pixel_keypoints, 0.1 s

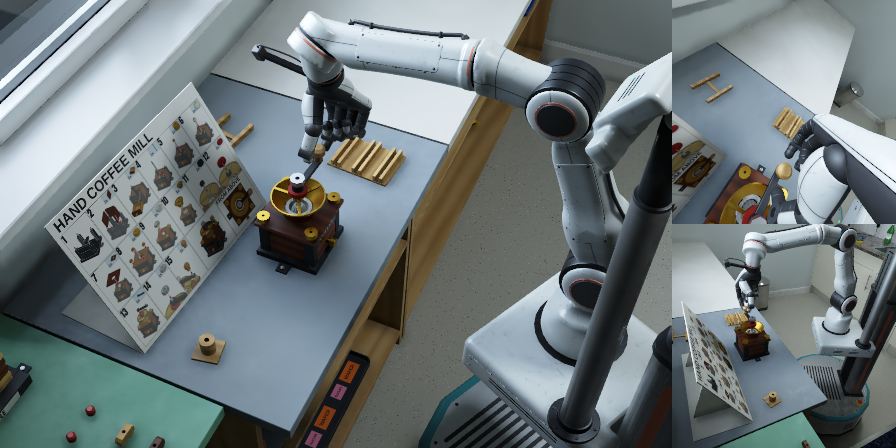R -35 -134 1757, -17 87 47, 41 -37 83, 35, tips 22 27 162, 22 105 164, 9 62 106, -14 57 94, -30 56 85. Base. Camera 1389, -1 -67 -74

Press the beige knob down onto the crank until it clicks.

R495304510474399498487390503t500500500i500501500m500500500r500500500l500500500 B500500500
